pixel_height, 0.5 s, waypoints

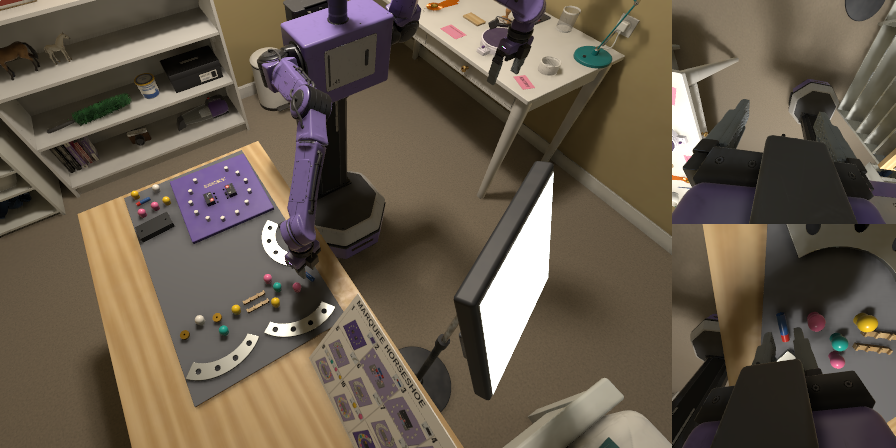R -118 1003 520, 0 100 0, -64 0 -76, 28. L 523 754 1090, 0 100 0, -86 0 -52, 94. Base. Camera 1060, -2 83 56, 100 3 0

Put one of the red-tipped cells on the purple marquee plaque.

R306273022500500499500 B500500500
